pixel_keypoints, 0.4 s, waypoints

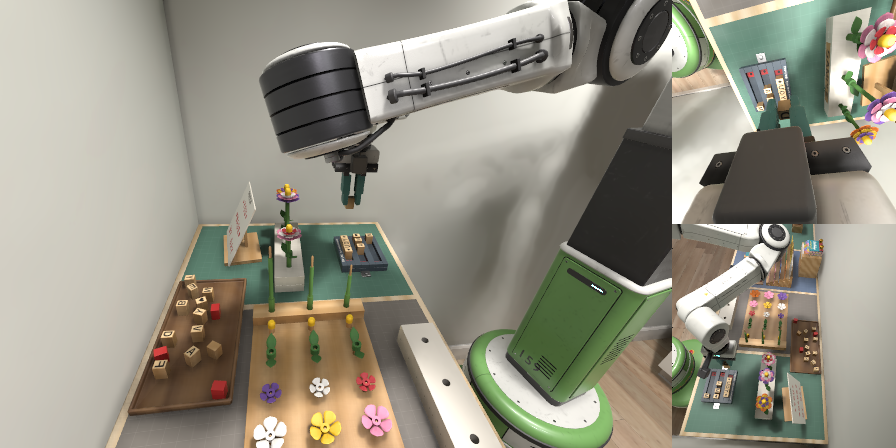R 35 -60 730, -7 87 49, -98 2 -18, 19. Base. Camera 508, 8 -87 -49

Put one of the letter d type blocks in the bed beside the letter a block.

R533454607534516598522516601 B500500500
